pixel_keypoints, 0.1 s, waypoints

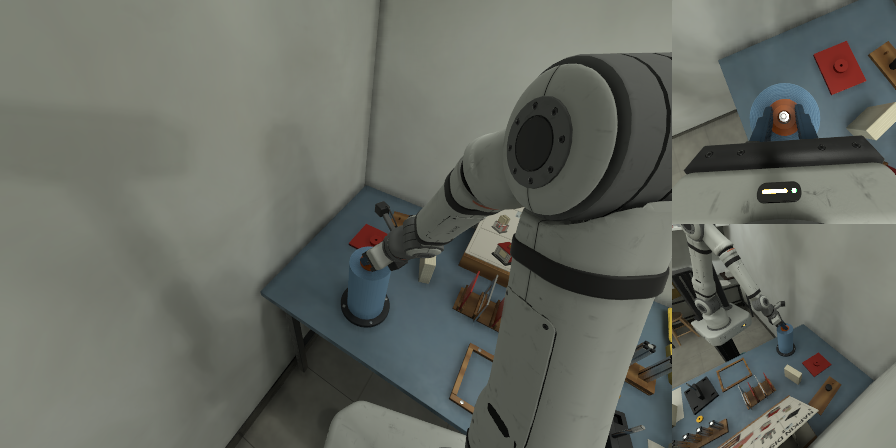R 89 84 757, -33 27 90, 80 -43 42, 31. Base. Camera 829, 0 -70 -71

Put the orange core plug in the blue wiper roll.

R557533500527554502540542498 B501500500
